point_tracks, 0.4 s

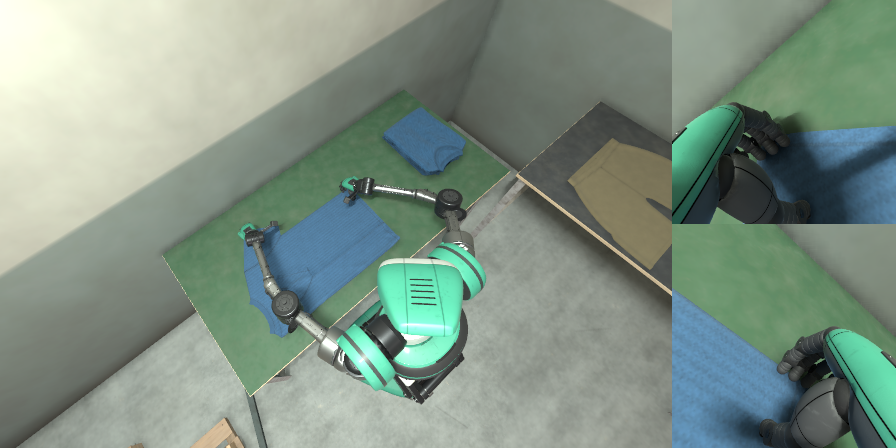R 60 -143 1550, 3 40 92, -65 -69 32, 49, tips 15 15 124, 21 79 126, 4 79 125, -12 79 122, -28 81 109. L -373 60 1476, 2 42 91, 64 69 -33, 58, tips 14 -11 124, 21 -83 125, 4 -83 125, -13 -84 122, -27 -85 109. Base. Camera 1366, -4 -42 -91
0: (347.5, 180.6, 1.440)
1: (352.0, 198.2, 1.538)
2: (342.7, 188.9, 1.561)
3: (0.015, 0.015, 0.124)
4: (0.021, 0.079, 0.126)
5: (0.004, 0.079, 0.125)
6: (-0.012, 0.079, 0.122)
7: (-0.028, 0.081, 0.109)
10: (247.6, 225.2, 1.367)
11: (259.2, 241.9, 1.463)
12: (249.8, 230.0, 1.489)
13: (0.014, -0.011, 0.124)
14: (0.021, -0.083, 0.125)
15: (0.004, -0.083, 0.125)
16: (-0.013, -0.084, 0.122)
17: (-0.027, -0.085, 0.109)
base: (0.000, 0.000, 0.000)

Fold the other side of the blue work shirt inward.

0: (347.9, 181.4, 1.443)
1: (349.8, 196.2, 1.548)
2: (345.8, 192.2, 1.558)
3: (0.017, 0.043, 0.119)
4: (0.021, 0.063, 0.123)
5: (0.004, 0.070, 0.124)
6: (-0.012, 0.071, 0.122)
7: (-0.028, 0.073, 0.109)
10: (248.2, 226.4, 1.371)
11: (257.2, 239.6, 1.474)
12: (252.9, 234.1, 1.486)
13: (0.017, -0.040, 0.119)
14: (0.021, -0.067, 0.123)
15: (0.004, -0.072, 0.124)
16: (-0.013, -0.074, 0.122)
17: (-0.027, -0.076, 0.109)
